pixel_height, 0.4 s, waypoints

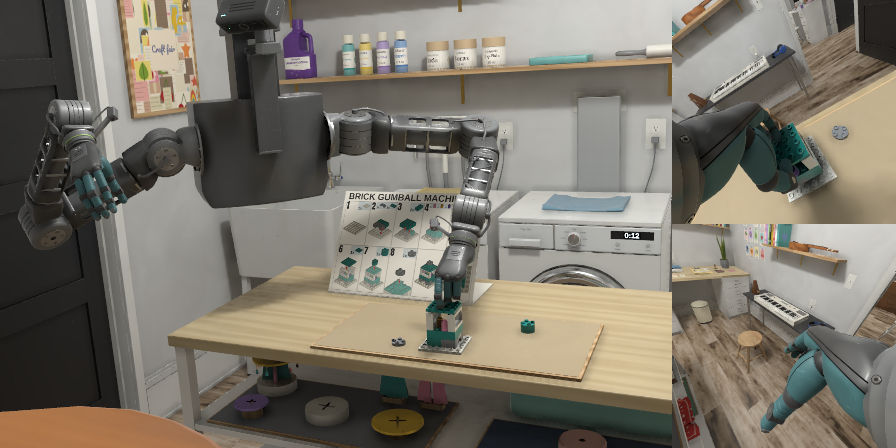R -456 251 1485, 42 91 3, 6 0 -100, 96, tips 15 -12 123, 21 106 124, 4 106 125, -13 107 122. L 205 549 1593, -8 100 1, 42 2 91, 20, tips 17 -23 106, 17 -71 107, 7 -45 63, -10 -43 56. Base. Camera 645, -1 21 98, 100 7 0

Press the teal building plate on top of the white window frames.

R115203393500500500500 L444315069504500499485t501497500i501505499m500500500r500500500 B500500500
